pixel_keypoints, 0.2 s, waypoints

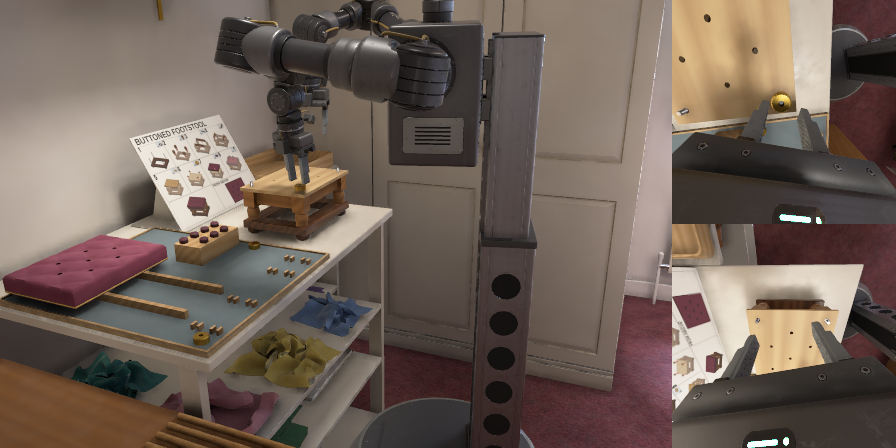R -75 -279 1793, 3 94 33, 98 4 -22, 74. L -97 -121 1563, 12 90 41, 70 22 -68, 41. Base. Camera 575, -3 -94 -33

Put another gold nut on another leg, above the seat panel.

R466306481457369474479367489 L450354476466425477450420476 B500500500
